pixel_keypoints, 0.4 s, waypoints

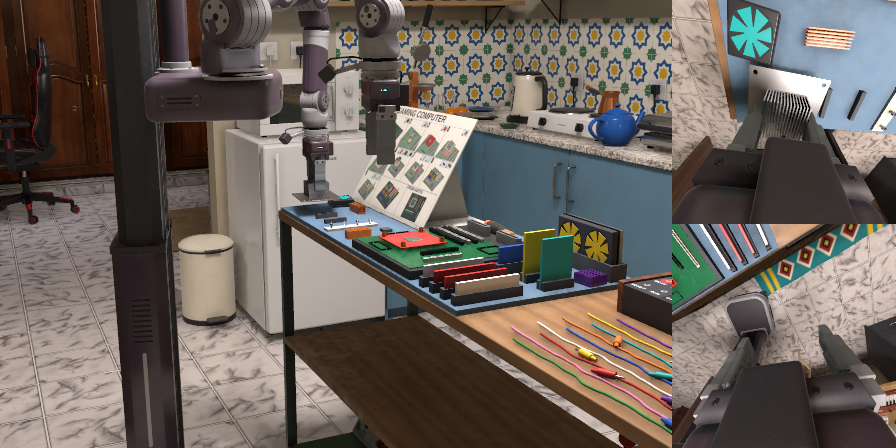R 74 -120 1403, 1 97 23, 13 23 -96, 94. L -53 -106 2238, 1 97 24, 29 23 -93, 55. Base. Camera 512, -1 -97 -24

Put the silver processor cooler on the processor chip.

R543285499537386499549401499 L504376441503450442507442440 B500500500
